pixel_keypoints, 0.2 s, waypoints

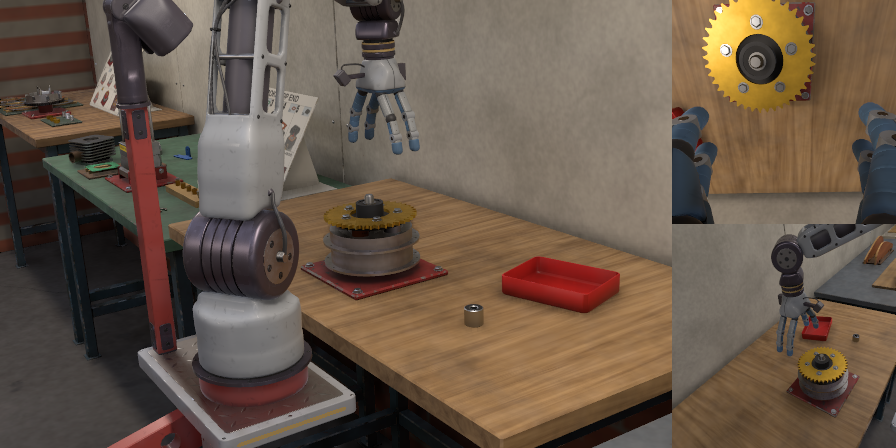R 86 -155 1607, 6 96 29, -51 -22 83, 126, tips 18 -74 147, 18 74 147, -18 74 147, -18 -74 147. Camera 1398, -6 -96 -29

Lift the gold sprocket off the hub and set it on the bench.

hold
